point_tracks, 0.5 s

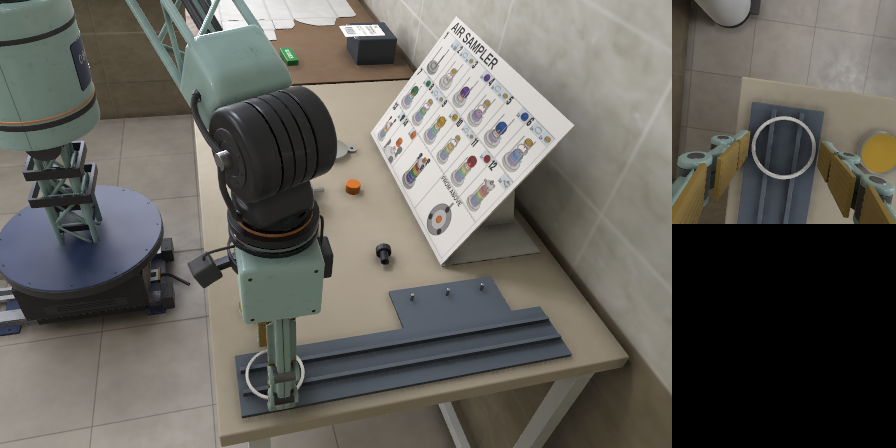R -79 181 681, -7 75 66, -24 -66 71, 85. Base. Camera 632, 7 -75 -66
0: (273.9, 302.7, 0.602)
1: (281.1, 398.2, 0.644)
2: (268.6, 329.5, 0.719)
base: (0.000, 0.000, 0.000)

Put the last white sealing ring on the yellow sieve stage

0: (273.7, 304.4, 0.604)
1: (280.3, 395.1, 0.650)
2: (269.3, 334.3, 0.717)
